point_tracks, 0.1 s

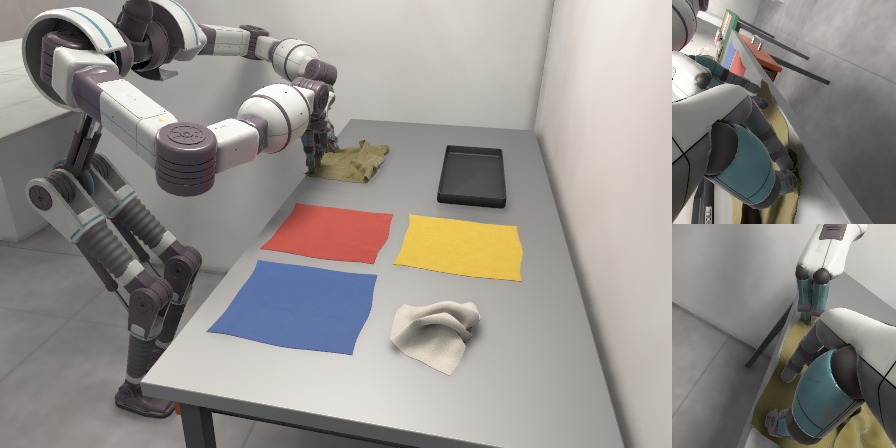R -61 -176 1602, -1 91 42, 27 -41 87, 24, tips 21 28 153, 22 89 155, 9 55 93. L -9 -244 1753, 46 86 21, 37 -40 83, 0, tips 22 -46 152, 25 -65 152, 9 -56 79. Base. Camera 1435, 0 -90 -44
0: (313.7, 122.0, 1.551)
1: (311.7, 164.9, 1.582)
2: (316.2, 160.2, 1.621)
3: (0.021, 0.028, 0.153)
4: (0.022, 0.089, 0.155)
5: (0.009, 0.055, 0.093)
10: (314.7, 112.3, 1.727)
11: (333.4, 145.5, 1.761)
12: (331.0, 147.3, 1.745)
13: (0.022, -0.046, 0.152)
14: (0.025, -0.065, 0.152)
15: (0.009, -0.056, 0.079)
base: (0.000, 0.000, 0.000)

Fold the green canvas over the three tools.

0: (313.5, 124.5, 1.553)
1: (311.4, 167.3, 1.585)
2: (316.0, 162.6, 1.623)
3: (0.021, 0.027, 0.154)
10: (315.1, 113.8, 1.729)
11: (333.6, 147.1, 1.763)
12: (331.2, 148.9, 1.746)
13: (0.024, -0.065, 0.145)
14: (0.027, -0.051, 0.146)
